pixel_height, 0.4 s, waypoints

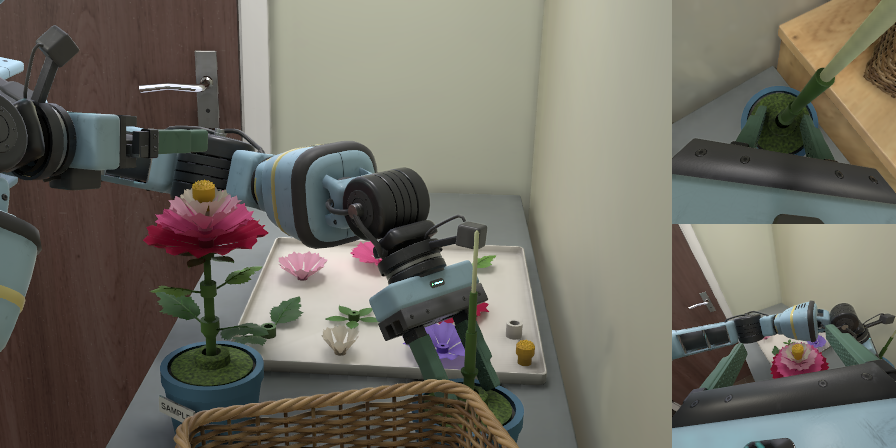R -183 268 954, 56 21 80, 83 -10 -55, 110. L 133 514 898, 38 77 -52, -80 0 -60, 48. Camera 619, 0 35 94, 100 0 0

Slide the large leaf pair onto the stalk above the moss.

R149137351 L463378111
